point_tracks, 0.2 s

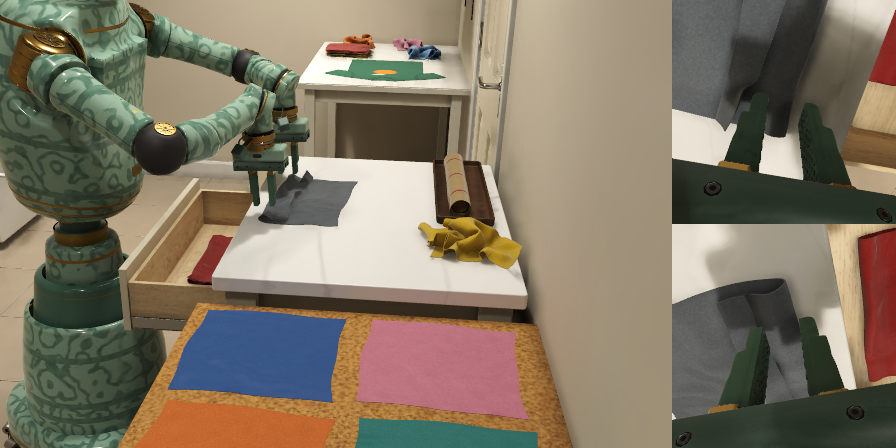R -156 -53 1662, 5 93 37, -98 -1 17, 24. L -117 -136 1863, 5 92 38, -98 -1 17, 25. Base. Camera 1461, 2 -92 -38
0: (258.6, 145.6, 1.617)
1: (273.4, 198.9, 1.658)
2: (253.6, 198.7, 1.665)
10: (283.1, 119.4, 1.818)
11: (278.1, 167.4, 1.867)
12: (295.9, 167.4, 1.859)
base: (0.000, 0.000, 0.000)

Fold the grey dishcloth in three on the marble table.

0: (256.4, 150.0, 1.621)
1: (272.1, 203.0, 1.661)
2: (252.5, 203.1, 1.669)
10: (281.7, 123.6, 1.821)
11: (277.8, 171.4, 1.871)
12: (295.5, 171.1, 1.863)
